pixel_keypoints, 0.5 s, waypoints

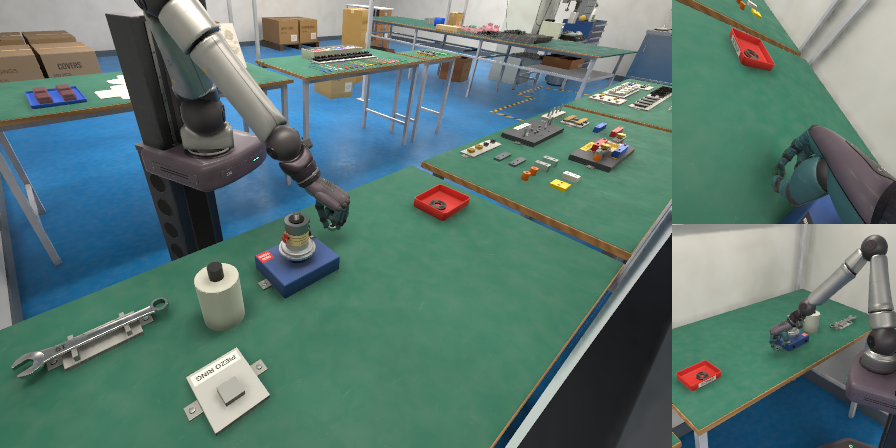R -9 1 862, -4 82 57, 99 13 -11, 5, tips 15 32 124, 16 61 125, 6 44 67, -10 40 59, -21 40 54. Base. Camera 542, 4 -81 -58

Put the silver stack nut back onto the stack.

R491394404486467410492466416t502517494i502484494m500500496r499502496l500501497 B500500500
